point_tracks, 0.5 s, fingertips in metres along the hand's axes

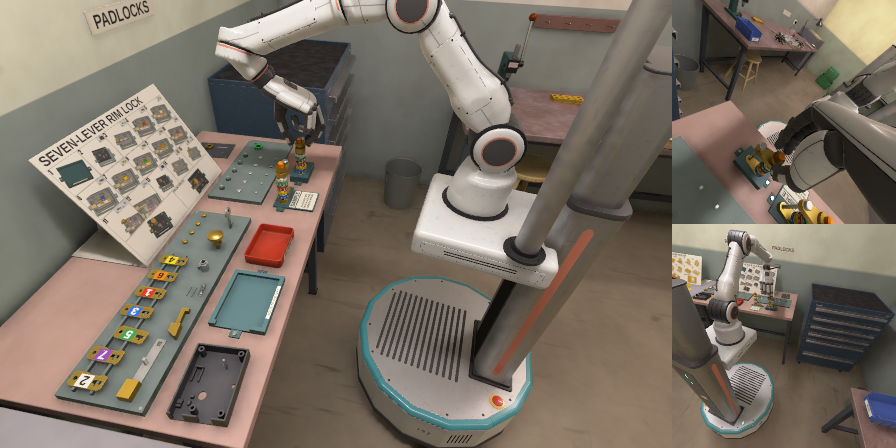R -106 -249 1038, 0 75 66, 99 -8 10, 28, tips 21 42 177, 34 91 178, 9 92 178, -14 58 89, -31 57 82. Base. Camera 1443, 3 -76 -65
0: (295.7, 97.2, 0.958)
1: (290.3, 138.1, 1.035)
2: (306.9, 137.1, 1.040)
3 thumb: (0.021, 0.042, 0.177)
4 index: (0.034, 0.091, 0.178)
5 middle: (0.009, 0.092, 0.178)
6 ring: (-0.014, 0.058, 0.089)
7 little: (-0.031, 0.057, 0.082)
base: (0.000, 0.000, 0.000)

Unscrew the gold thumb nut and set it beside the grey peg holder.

0: (297.0, 97.3, 0.965)
1: (294.1, 135.4, 1.055)
2: (304.5, 141.0, 1.028)
3 thumb: (0.021, 0.041, 0.177)
5 middle: (0.009, 0.091, 0.178)
6 ring: (-0.014, 0.058, 0.093)
7 little: (-0.030, 0.056, 0.084)
